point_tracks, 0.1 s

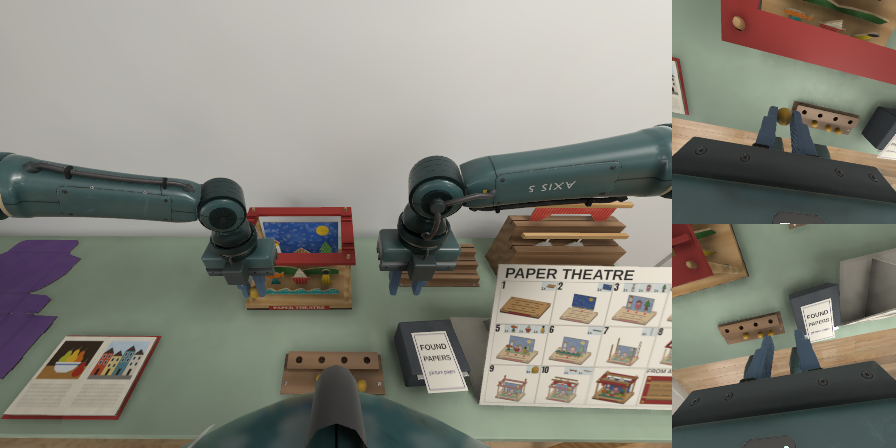R 122 111 453, 0 75 66, 100 0 0, 30. L -160 129 503, 1 75 66, 100 -1 0, 19. Base. Head 0 41. Camera 625, 0 -75 -66
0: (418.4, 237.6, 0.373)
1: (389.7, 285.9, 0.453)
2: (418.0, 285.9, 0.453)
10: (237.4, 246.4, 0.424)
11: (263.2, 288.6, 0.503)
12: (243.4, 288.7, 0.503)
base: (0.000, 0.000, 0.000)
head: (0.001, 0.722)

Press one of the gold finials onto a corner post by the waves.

0: (418.4, 237.6, 0.373)
1: (389.7, 286.0, 0.453)
2: (418.0, 286.0, 0.452)
10: (224.4, 217.4, 0.431)
11: (246.8, 263.5, 0.510)
12: (236.7, 263.6, 0.510)
